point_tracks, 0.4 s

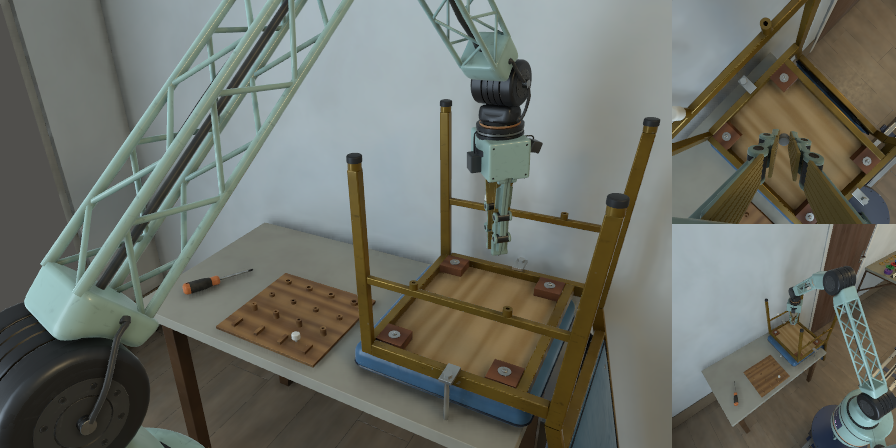R 343 37 1164, 11 89 45, 7 44 -89, 18. Base. Camera 803, -6 -89 -44
0: (497.3, 188.7, 1.110)
1: (493.1, 236.1, 1.180)
2: (499.0, 244.5, 1.147)
base: (0.000, 0.000, 0.000)

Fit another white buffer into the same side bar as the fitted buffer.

0: (536.0, 175.4, 1.086)
1: (530.5, 224.3, 1.155)
2: (528.6, 229.0, 1.140)
